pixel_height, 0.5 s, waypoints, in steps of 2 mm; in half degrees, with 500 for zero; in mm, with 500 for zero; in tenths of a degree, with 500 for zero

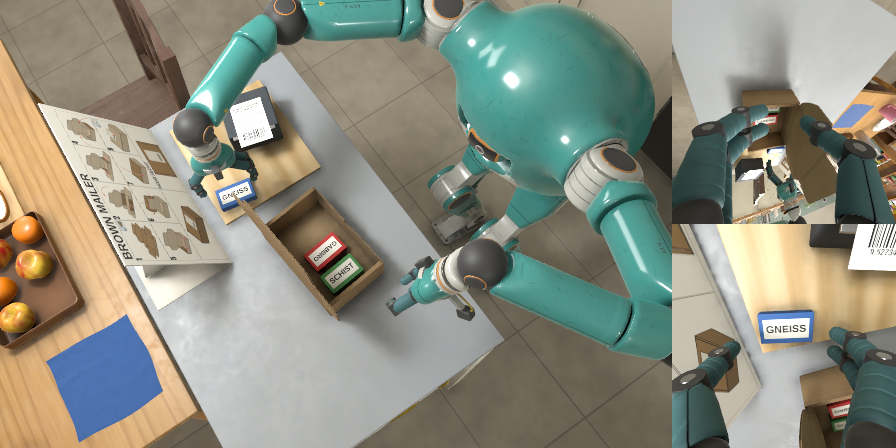R -337 1148 549, 1 100 0, 92 -1 38, 99, tips 0 -58 146, 12 57 147, -12 57 147. L 33 1027 259, -47 88 4, -65 -31 -70, 34, tips 0 26 145, 12 -25 146, -12 -25 146. Base. Camera 2018, -8 93 36, 100 8 0

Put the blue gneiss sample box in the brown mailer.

R233191407500500500492t500502500i500497500m500497500 L401293496500500500499t500500500i500500500m500500500 B500500500
